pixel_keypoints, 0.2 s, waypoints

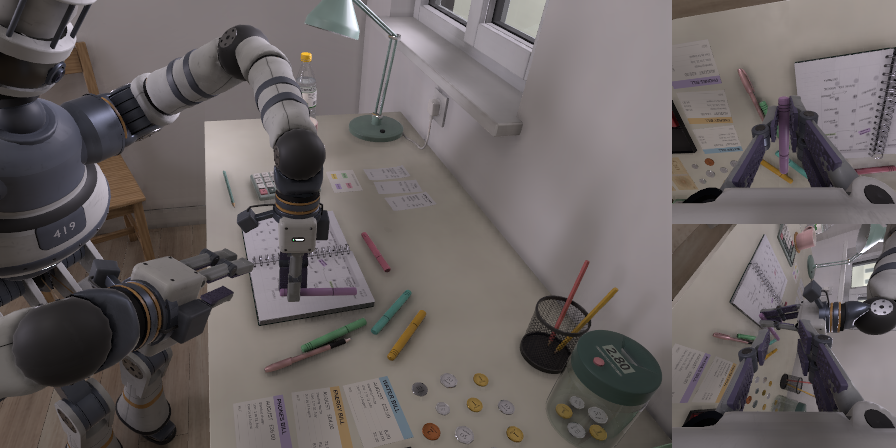R -138 69 594, 34 -10 93, 37 -90 -24, 36. L -68 101 763, -8 84 53, -13 -53 83, 13. Camera 635, 4 -81 -59

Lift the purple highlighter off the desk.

R324619501382610501396553501 L448450531437548500429554514
